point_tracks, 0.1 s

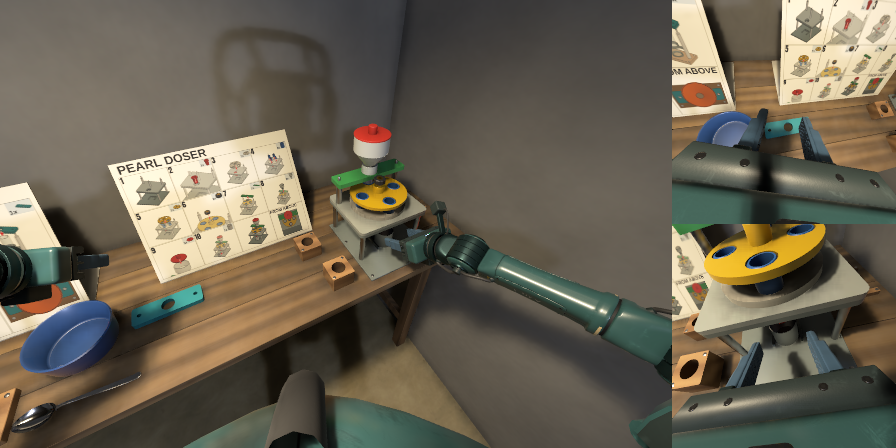R 167 35 708, -40 -11 91, 88 -32 35, 62. L -425 65 461, -11 6 99, 99 -10 12, 44. Base. Camera 580, 0 -74 -67
0: (433.1, 245.0, 0.598)
1: (386.6, 241.9, 0.694)
2: (412.0, 231.4, 0.722)
10: (4.9, 269.5, 0.342)
11: (103.1, 259.4, 0.465)
12: (61.2, 263.7, 0.457)
base: (0.000, 0.000, 0.000)

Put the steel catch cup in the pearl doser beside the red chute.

0: (445.9, 236.8, 0.554)
1: (394.2, 234.7, 0.649)
2: (420.9, 223.8, 0.678)
10: (4.4, 269.3, 0.342)
11: (103.0, 259.4, 0.464)
12: (61.1, 263.6, 0.457)
